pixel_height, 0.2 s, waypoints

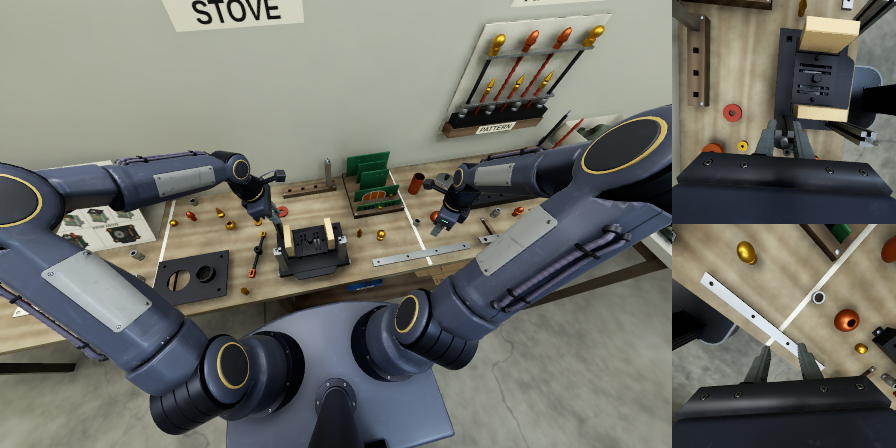R 325 613 372, 0 100 0, 55 0 84, 38. L -186 577 390, 25 97 6, 20 1 -98, 22. Base. Camera 756, 0 85 53, 100 0 0

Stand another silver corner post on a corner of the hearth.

R437226142 L276217169499499500479 B500500500
